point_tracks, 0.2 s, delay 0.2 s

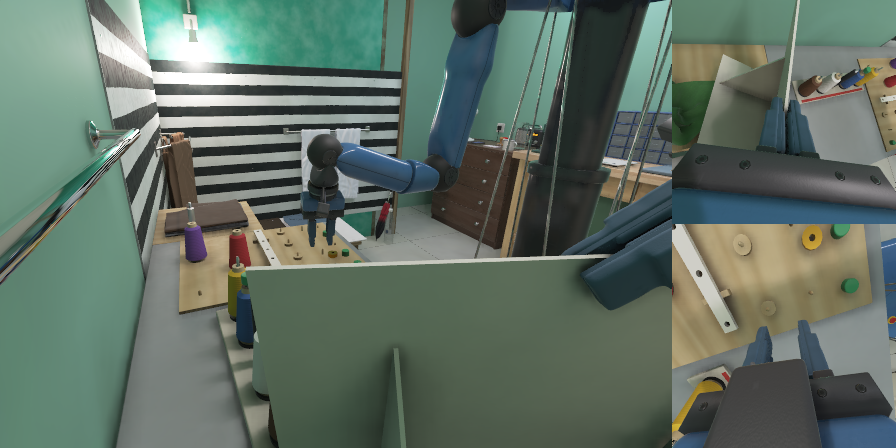R -38 37 830, -6 85 52, 97 -6 22, 33. L 151 27 190, -73 60 33, -4 -52 85, 7. Base. Camera 443, 2 -93 -36
0: (321.7, 194.6, 0.768)
1: (309.0, 239.0, 0.824)
2: (330.2, 237.4, 0.836)
10: (870.6, 121.8, 0.150)
11: (586.5, 255.7, 0.201)
12: (621.1, 286.6, 0.178)
base: (0.000, 0.000, 0.000)

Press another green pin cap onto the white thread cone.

0: (331.0, 197.4, 0.834)
1: (324.4, 234.7, 0.910)
2: (343.3, 237.4, 0.896)
10: (871.2, 119.4, 0.150)
11: (591.2, 257.5, 0.198)
12: (616.9, 280.1, 0.181)
